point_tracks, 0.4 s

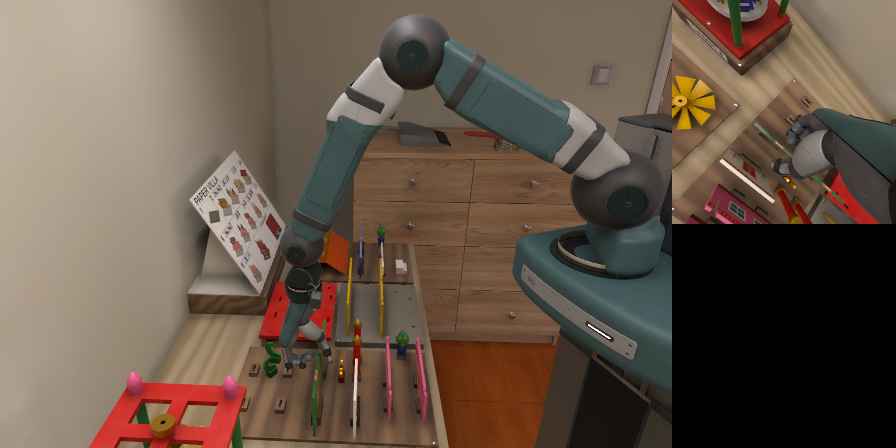R -24 255 914, 61 74 30, -79 53 30, 10, tips 15 39 124, 22 63 94, 5 66 99. Base. Camera 745, -1 -91 -42
0: (281.4, 315.4, 0.879)
1: (328.8, 355.4, 0.910)
2: (316.1, 362.6, 0.919)
3: (0.015, 0.039, 0.124)
4: (0.022, 0.063, 0.094)
5: (0.005, 0.066, 0.099)
base: (0.000, 0.000, 0.000)

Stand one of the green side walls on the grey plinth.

0: (282.3, 334.1, 0.896)
1: (328.8, 372.9, 0.927)
2: (316.4, 379.8, 0.936)
4: (0.022, 0.063, 0.095)
